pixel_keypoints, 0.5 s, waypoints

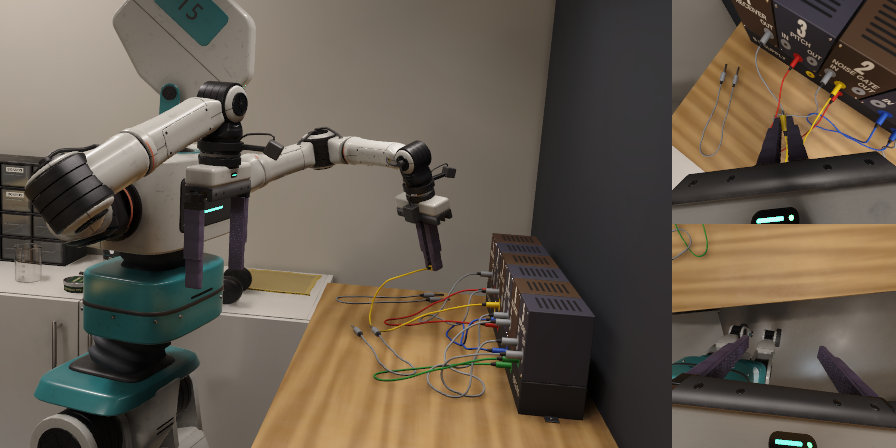R -186 72 1260, -6 98 18, -33 15 -93, 128. L 222 90 1846, 22 90 38, 60 18 -78, 10. Base. Camera 552, 6 -98 -18

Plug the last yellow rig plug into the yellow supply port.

R383454500 L609493518624568508620565506
